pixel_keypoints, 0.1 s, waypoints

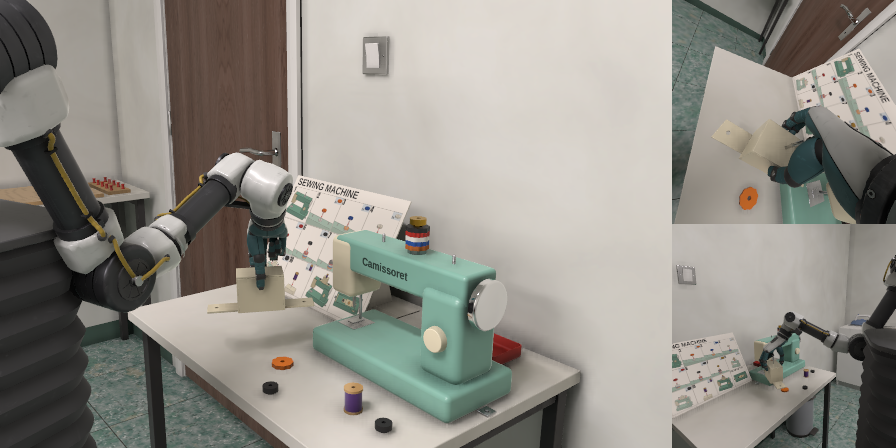R -148 102 1249, 0 97 23, -16 -23 96, 53, tips 15 12 124, 23 80 126, 6 80 125, -10 43 56, -22 42 51. Base. Camera 559, 1 -97 -24

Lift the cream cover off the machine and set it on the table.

R430520557434612564428597549t502523496i499488498m500489497r500500500l500500500 B500500500
